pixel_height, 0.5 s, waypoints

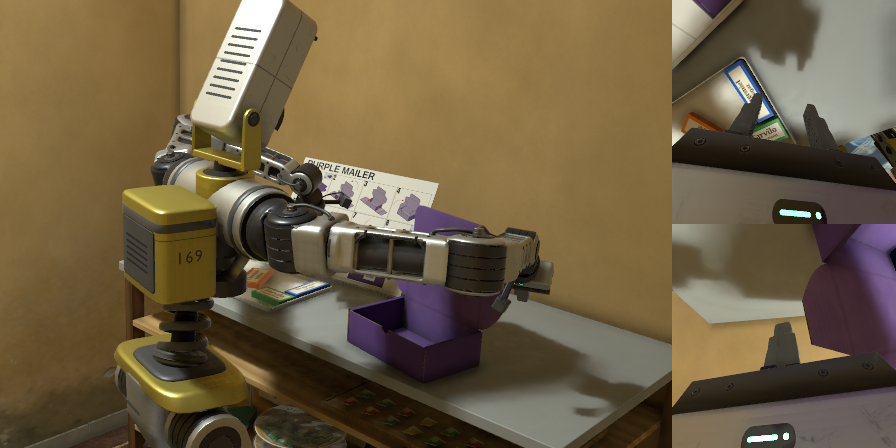R 389 592 1617, 24 68 70, -94 -1 34, 0. L -11 661 1966, 17 98 13, 13 11 -99, 56. Base. Camera 768, 1 28 96, 100 -5 0

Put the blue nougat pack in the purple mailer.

R521294176500500499501 L304255103493418487514 B500500500
